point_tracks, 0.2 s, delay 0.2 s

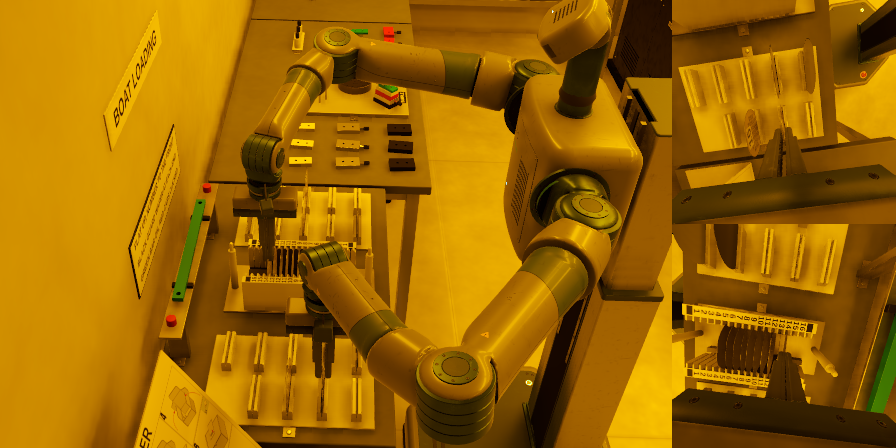R -146 64 1634, -1 77 63, -100 -3 1, 0. L -23 268 1396, -2 77 63, 100 3 -1, 6. Base. Camera 1191, 2 -77 -63
0: (265.0, 209.1, 1.558)
1: (272.1, 252.7, 1.634)
2: (262.9, 252.5, 1.634)
10: (322.9, 323.6, 1.320)
11: (329.5, 368.5, 1.396)
12: (315.3, 368.1, 1.396)
base: (0.000, 0.000, 0.000)

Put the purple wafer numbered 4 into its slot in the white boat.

0: (265.0, 209.3, 1.559)
1: (272.9, 252.9, 1.635)
2: (262.2, 252.6, 1.636)
10: (322.6, 323.3, 1.319)
11: (327.6, 368.2, 1.395)
12: (316.8, 367.9, 1.396)
